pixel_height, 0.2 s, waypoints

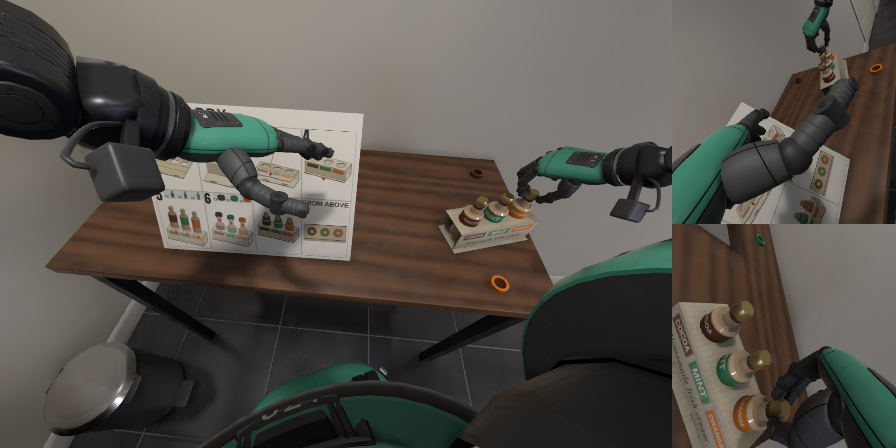R 436 365 366, 20 95 24, -67 -5 74, 19, tips 14 28 124, 23 61 126, 6 62 125, -10 43 56, -22 42 51. L -82 247 234, 10 99 9, -76 14 -63, 82, tips 116 -44 45, 27 -143 97, 3 -139 116, -7 -127 114, -17 -39 55. Base. Camera 487, 2 80 60, 100 -3 0

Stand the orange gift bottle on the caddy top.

R531193121500500500507t500495500i500507500m500506500r500499502l501499501 L271194240500500500499t500500499i500500500m496501501r504500499l500500500
